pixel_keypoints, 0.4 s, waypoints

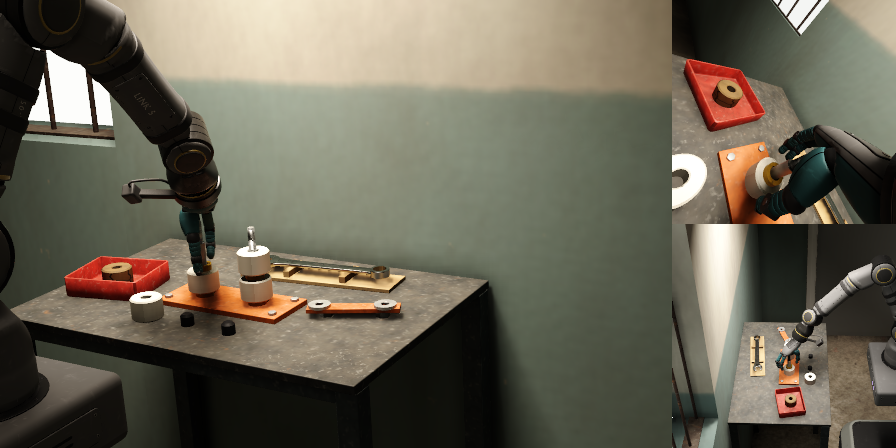R -187 48 1494, 7 96 29, 2 -29 96, 56, tips 12 5 104, 20 74 105, 5 74 105. Base. Camera 1319, -6 -96 -28

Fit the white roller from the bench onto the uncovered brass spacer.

R350355486356494487361472485t500500500i500501500m500500500 B500500500
